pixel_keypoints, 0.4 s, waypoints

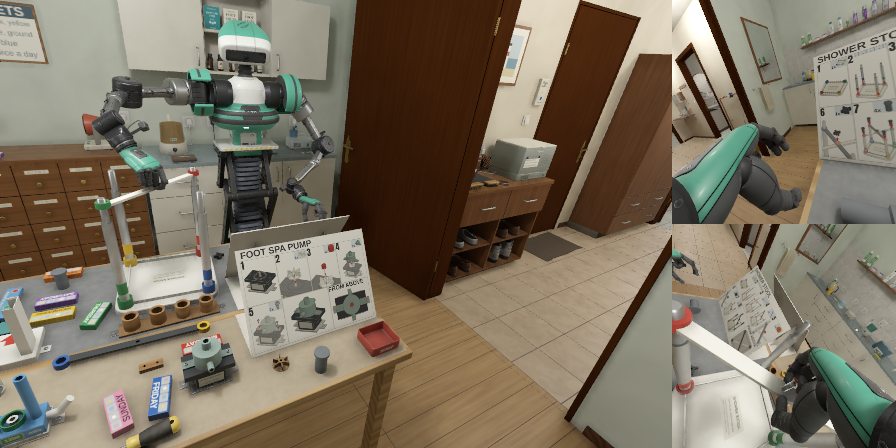R -567 -105 1058, -7 88 48, 94 22 -27, 9, tips 17 30 107, 18 62 108, 6 45 62, -10 43 56, -22 42 51. L -96 -6 1516, 14 98 -11, -88 18 44, 56, tips 15 -11 124, 24 -82 125, 6 -82 125, -10 -41 66, -21 -39 60. Base. Camera 772, 8 -89 -44

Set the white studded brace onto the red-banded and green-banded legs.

R313410516318464514322466516t500509496i502489494m500499501r500500500l501500500 L474458500470499502486494498t500500500i500500500m500500500r500500500l500500500 B500500500
